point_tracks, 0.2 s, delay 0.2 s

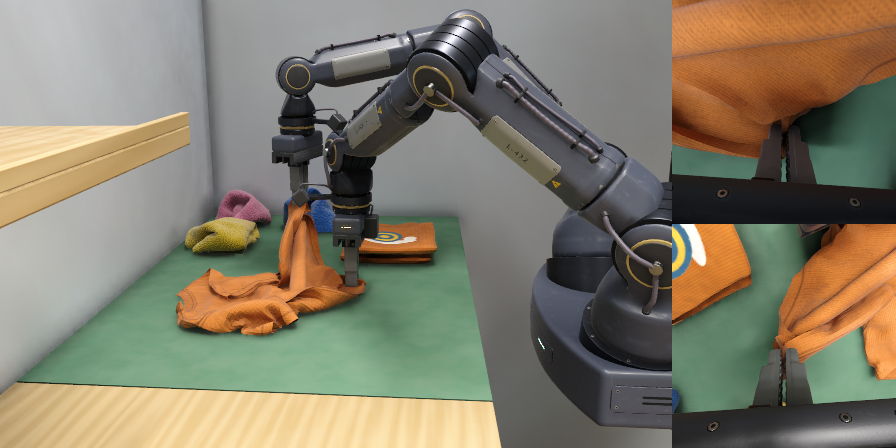R -67 -48 1318, 2 97 25, -45 23 -86, 3. L 27 94 1226, 1 97 25, 17 -25 95, 4. Base. Camera 1192, -2 -97 -25
0: (296.7, 132.8, 1.288)
1: (301.9, 196.0, 1.328)
2: (295.7, 198.5, 1.308)
10: (350.3, 210.2, 1.195)
11: (351.9, 275.4, 1.237)
12: (349.9, 279.9, 1.214)
base: (0.000, 0.000, 0.000)

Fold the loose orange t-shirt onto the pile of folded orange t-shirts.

0: (296.0, 126.8, 1.284)
1: (302.0, 190.4, 1.324)
2: (294.4, 193.0, 1.303)
10: (350.2, 197.5, 1.180)
11: (352.5, 264.3, 1.220)
12: (350.1, 268.1, 1.200)
